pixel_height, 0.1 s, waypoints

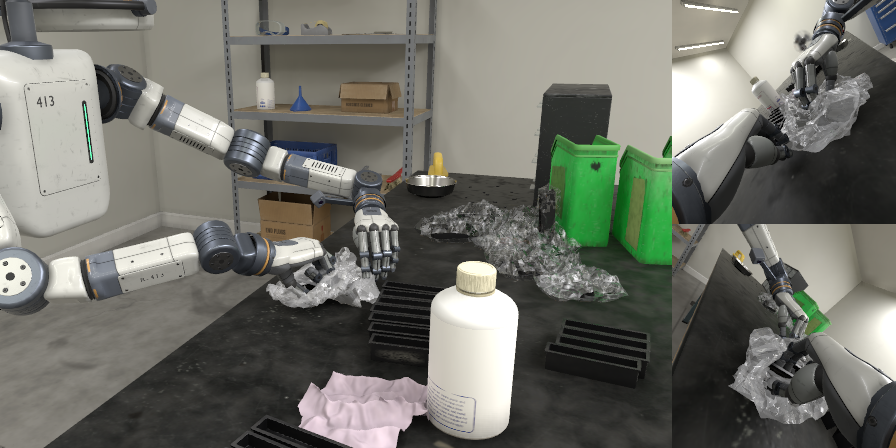R -34 400 934, 44 87 24, 63 -49 60, 20, tips 15 31 124, 24 65 126, 7 66 126, -10 40 65, -21 39 58. L 56 402 1007, 2 86 -51, -4 51 86, 0, tips 15 -45 125, 20 -58 127, 3 -45 124, -12 -47 122, -28 -49 110. Camera 425, 0 29 96, 100 1 0

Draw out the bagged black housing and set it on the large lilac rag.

R317289024501500499494t500504500i500499500m500497499r500500501l500500501 L368273023500500500500t504471487i499521492m502504497r500499500l500500500
